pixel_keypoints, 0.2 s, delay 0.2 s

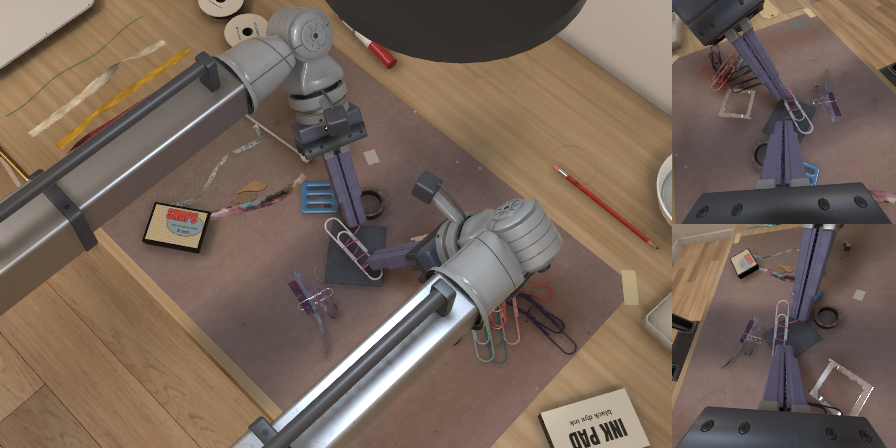R 55 44 1101, -57 13 81, 65 -52 55, 1. L 23 -11 1123, 27 87 41, -91 38 -19, 1. Camera 1046, 1 -46 -89

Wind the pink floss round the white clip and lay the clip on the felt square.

R599526512539561515547551513 L496374503508500515527489516
